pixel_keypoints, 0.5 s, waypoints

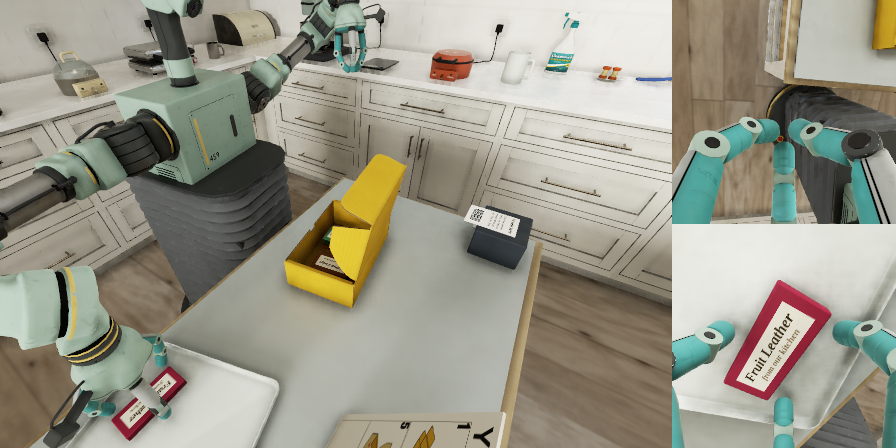R -308 270 487, 0 76 64, -84 -35 42, 85, tips 0 -51 147, 44 25 147, -44 25 147. L 48 -459 887, 9 90 44, 6 43 -90, 10, tips 0 13 146, 11 -7 146, -11 -7 146. Base. Camera 555, -1 -76 -64

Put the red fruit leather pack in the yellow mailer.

R274696507325773516296728496t500512500i490494500m510494500 L512192500516265500515265500t500499500i500500500m501500500 B500500500
